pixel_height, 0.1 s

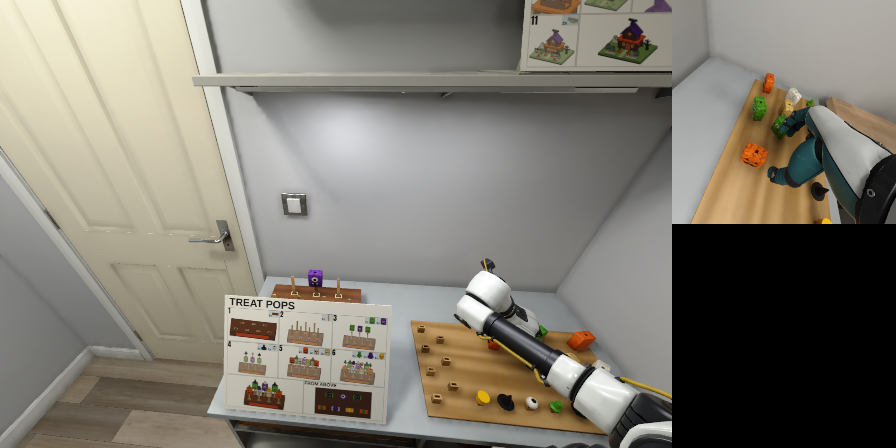R 483 631 423, 12 98 18, 95 -6 -30, 59, tips 15 10 124, 24 83 125, 6 84 125, -10 40 66, -21 39 59. Base. Head -23 33. Camera 759, 0 54 84, 100 0 0

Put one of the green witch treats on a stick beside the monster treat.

R524335120505529500500t500500500i500500500m500500500r500500500l500500500 B500500500
